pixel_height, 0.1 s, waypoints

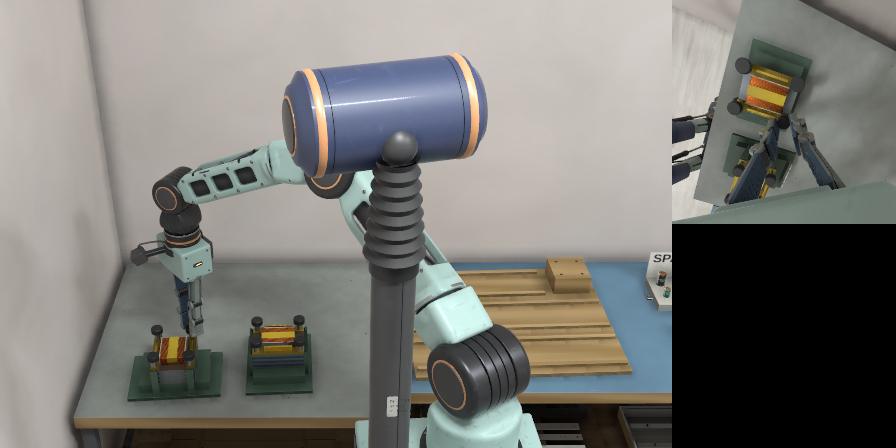R -279 1071 1415, 0 100 -1, -61 1 79, 21. Base. Camera 1170, 0 52 85, 100 1 0

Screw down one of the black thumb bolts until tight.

R189321097500579499491 B500501500
